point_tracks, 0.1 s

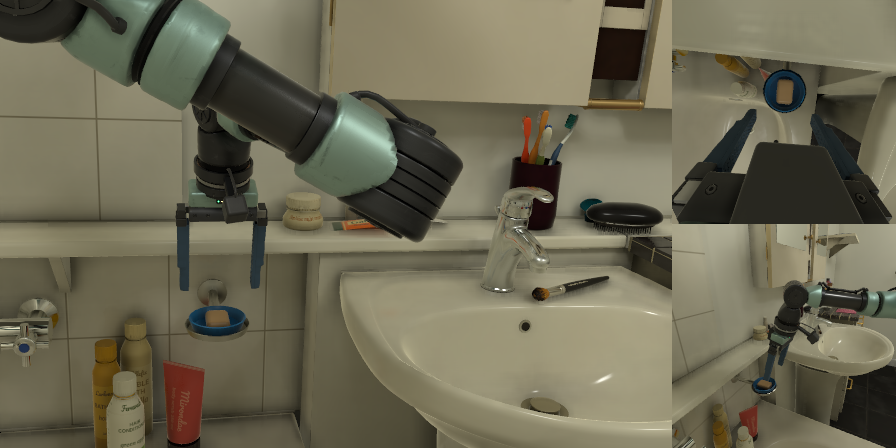R -151 71 918, -11 85 51, 97 -1 23, 79. Camera 1180, 5 -96 -27
0: (221.6, 197.4, 0.857)
1: (180.2, 279.0, 0.907)
2: (257.1, 276.7, 0.930)

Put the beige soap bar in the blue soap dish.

0: (222.7, 185.2, 0.838)
1: (179.6, 269.4, 0.887)
2: (259.0, 267.4, 0.910)
